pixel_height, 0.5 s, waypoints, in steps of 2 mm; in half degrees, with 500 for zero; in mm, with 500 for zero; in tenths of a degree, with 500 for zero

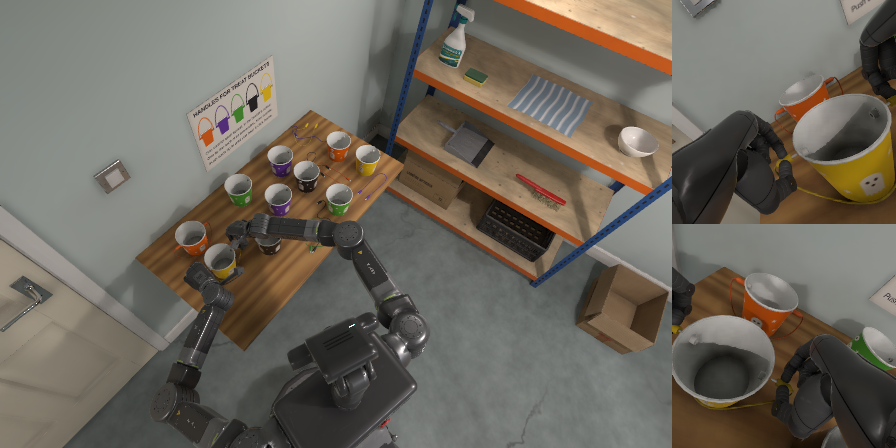R -286 1269 666, -12 98 -15, -78 0 63, 0, tips 18 36 106, 19 54 108, 6 45 63, -10 43 56, -22 41 51. L -386 1267 547, -20 92 34, 72 37 -59, 0, tips 18 -36 106, 19 -54 108, 7 -45 63, -10 -43 56, -22 -42 51. Base. Camera 2143, 6 85 52, 100 -7 0

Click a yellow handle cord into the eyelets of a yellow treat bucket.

R235245436500499500500t501512495i503485489m500500501r501499501l500500500 L204271438500500500501t500487494i504515489m500500501r500501501l500500501 B500500500
